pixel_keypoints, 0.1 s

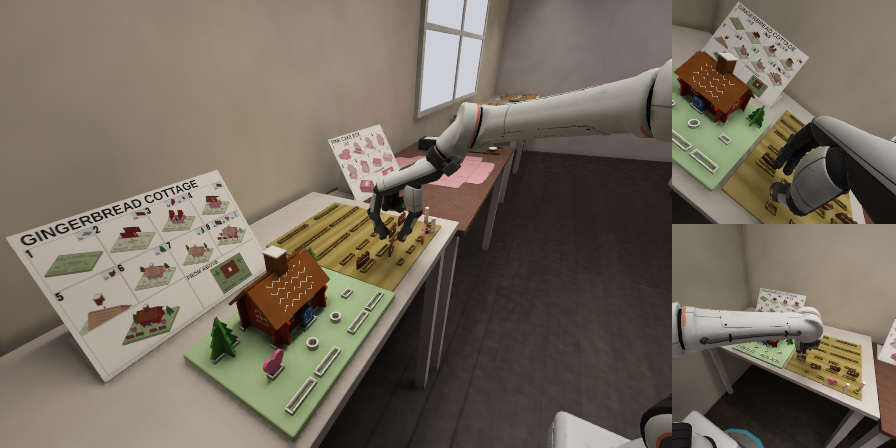R 141 20 747, 0 89 45, -88 -21 41, 22, tips 21 45 177, 34 88 178, 9 88 178, -14 57 94, -30 56 85. Base. Camera 482, -5 -89 -46

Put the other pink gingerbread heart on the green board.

R571436560572505553560501547t500500500i500500500m500500500r500500500l501500500 B500500500
